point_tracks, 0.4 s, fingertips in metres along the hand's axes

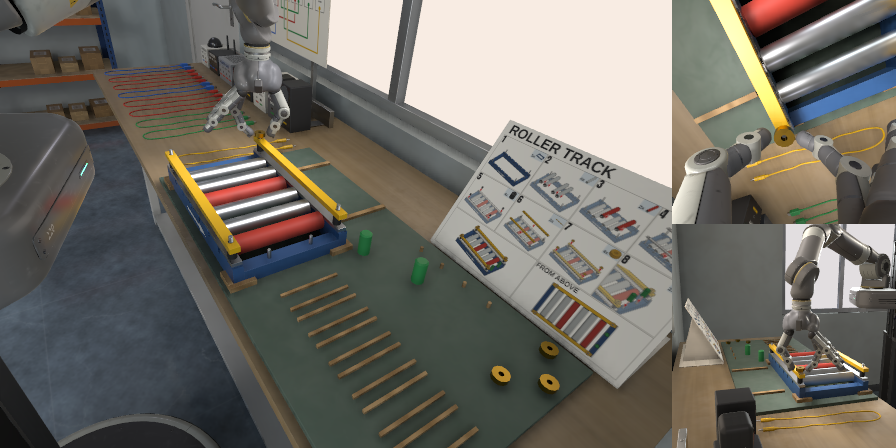R -196 -245 1033, -8 81 59, -99 0 -14, 32, tips 0 -29 176, 30 124 157, 0 26 178, -30 125 157. Base. Camera 1363, 8 -81 -58
0: (257.3, 80.5, 0.963)
1: (269.1, 128.1, 1.037)
2: (248.6, 127.5, 1.029)
3 thumb: (0.000, -0.029, 0.176)
4 index: (0.030, 0.124, 0.157)
5 middle: (0.000, 0.026, 0.178)
6 ring: (-0.030, 0.125, 0.157)
base: (0.000, 0.000, 0.000)

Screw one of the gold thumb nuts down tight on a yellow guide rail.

0: (257.0, 80.7, 0.963)
1: (266.1, 125.5, 1.051)
2: (251.2, 130.8, 1.016)
3 thumb: (0.000, -0.028, 0.175)
4 index: (0.030, 0.124, 0.158)
